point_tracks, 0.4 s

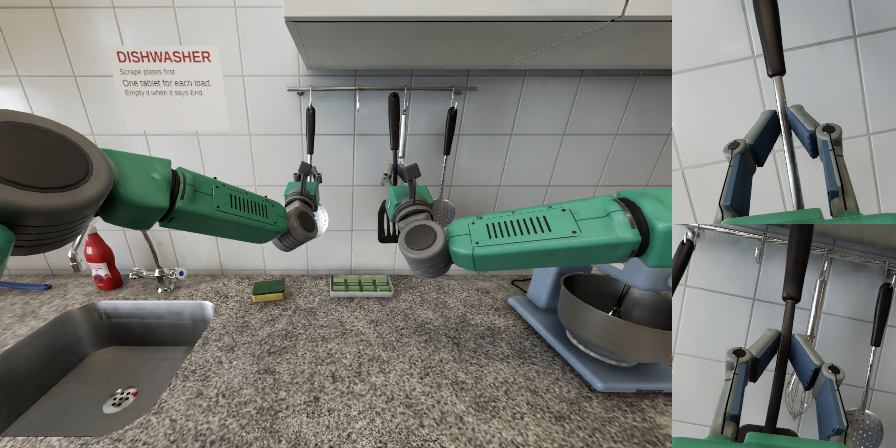R 130 -118 547, -6 -73 68, 100 -2 7, 9. L -70 -138 654, 7 -69 73, 100 2 -7, 9. Base. Head 0 20. Camera 474, 0 -94 -35
0: (408.7, 207.1, 0.466)
1: (387.7, 169.5, 0.546)
2: (400.8, 169.4, 0.548)
10: (300.7, 198.7, 0.567)
11: (313.9, 170.7, 0.653)
12: (302.9, 170.6, 0.655)
base: (0.000, 0.000, 0.000)
head: (0.000, 0.349)

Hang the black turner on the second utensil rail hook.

0: (408.9, 207.1, 0.465)
1: (389.9, 169.4, 0.546)
2: (398.8, 169.3, 0.547)
10: (303.5, 205.9, 0.618)
11: (313.9, 172.7, 0.688)
12: (306.8, 172.6, 0.690)
